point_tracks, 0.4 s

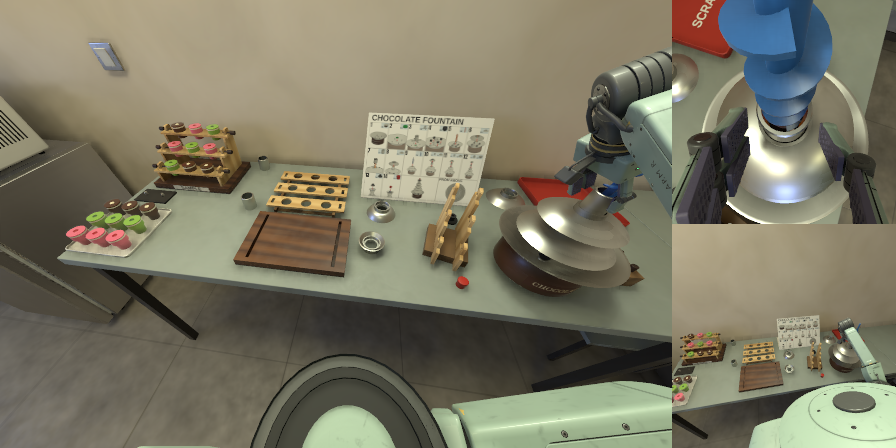R 537 -61 459, 56 49 67, 20 70 -69, 58. Base. Camera 550, 0 -70 -71
0: (612.8, 152.2, 0.379)
1: (579.0, 182.4, 0.486)
2: (617.6, 205.8, 0.432)
base: (0.000, 0.000, 0.000)

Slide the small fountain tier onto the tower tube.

0: (592.0, 142.7, 0.360)
1: (560.0, 175.9, 0.469)
2: (601.3, 201.3, 0.410)
